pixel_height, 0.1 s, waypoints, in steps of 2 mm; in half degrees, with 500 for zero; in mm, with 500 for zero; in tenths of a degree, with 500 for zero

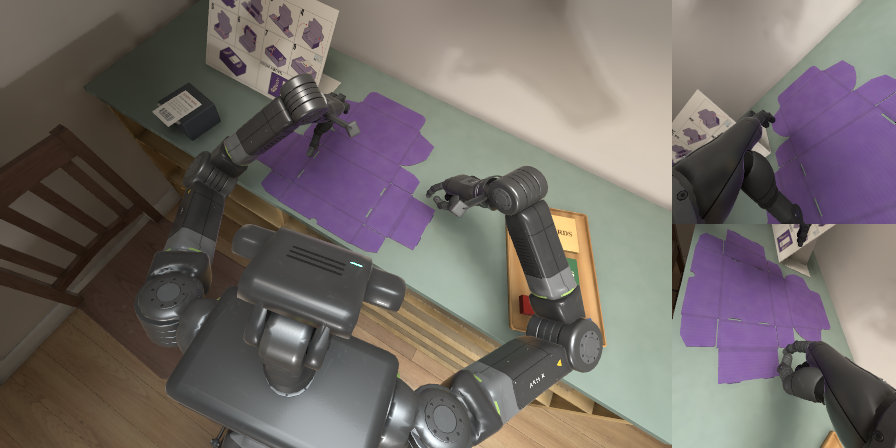R 306 691 344, 6 99 -16, -36 17 92, 0, tips 33 78 95, 29 110 121, 6 40 64, -10 37 59, -22 37 54. L 10 654 537, -9 100 2, -50 -3 -87, 96, tips 15 36 106, 21 -130 107, 4 -131 108, -13 -131 104, -30 -124 84. Base. Camera 1602, 5 91 40, 100 -5 0

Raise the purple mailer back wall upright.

R446211454499500501500t500500500i500501500m500500501r500500500l500500501 L319132457495524516500t501500501i500500500m500500500r500499501l500500500 B500500500
